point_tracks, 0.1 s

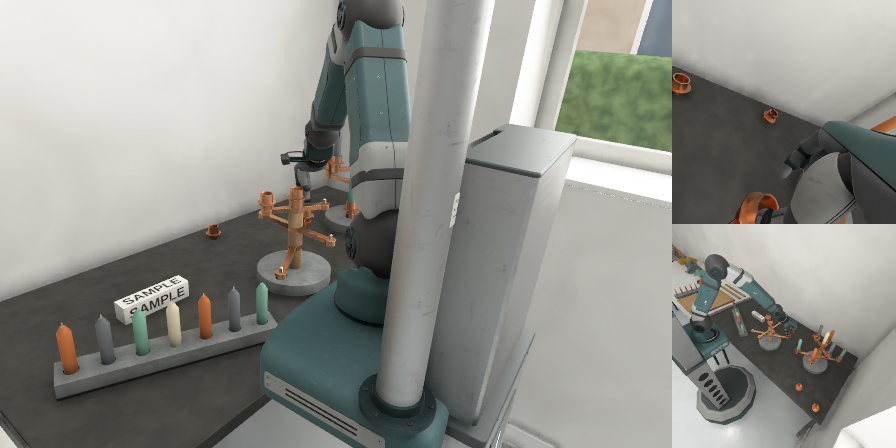R -86 -63 1210, -4 91 41, -28 -40 87, 25, tips 15 19 124, 16 74 126, 6 44 68. Base. Camera 1342, 7 -91 -40
0: (303.1, 154.6, 1.162)
1: (304.5, 202.1, 1.191)
2: (300.6, 196.0, 1.230)
3: (0.015, 0.019, 0.124)
4: (0.016, 0.074, 0.126)
5: (0.006, 0.044, 0.068)
base: (0.000, 0.000, 0.000)

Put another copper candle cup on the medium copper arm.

0: (298.6, 142.1, 1.187)
1: (297.7, 189.0, 1.214)
2: (294.9, 183.5, 1.254)
3: (0.015, 0.018, 0.124)
4: (0.015, 0.074, 0.126)
5: (0.006, 0.044, 0.073)
